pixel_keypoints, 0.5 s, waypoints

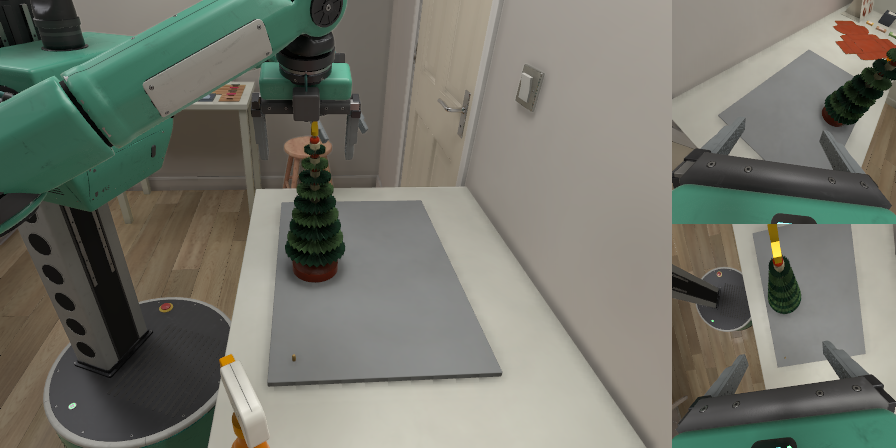R -42 -107 607, -4 67 74, 100 -2 7, 110. L 20 -222 1025, 44 88 -16, -80 30 -51, 110. Base. Camera 591, 2 -84 -55

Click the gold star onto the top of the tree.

R466280463421400467514399468 L486300500 B500500500
